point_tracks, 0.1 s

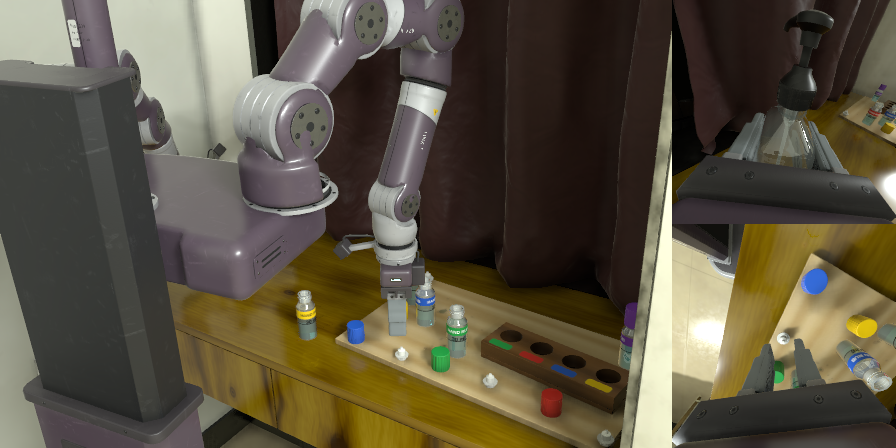R 104 165 1261, 6 91 41, 8 -42 91, 30. L -137 -77 1714, 99 5 9, 6 41 -91, 56. Base. Camera 770, -6 -91 -42
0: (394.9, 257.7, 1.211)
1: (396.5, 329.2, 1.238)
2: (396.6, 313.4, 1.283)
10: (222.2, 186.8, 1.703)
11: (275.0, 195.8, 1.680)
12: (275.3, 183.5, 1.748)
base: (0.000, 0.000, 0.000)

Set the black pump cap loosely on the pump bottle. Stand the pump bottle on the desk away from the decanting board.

0: (394.8, 257.6, 1.210)
1: (396.5, 329.2, 1.238)
2: (396.5, 313.3, 1.283)
10: (222.6, 187.7, 1.703)
11: (275.3, 198.8, 1.669)
12: (275.6, 182.4, 1.760)
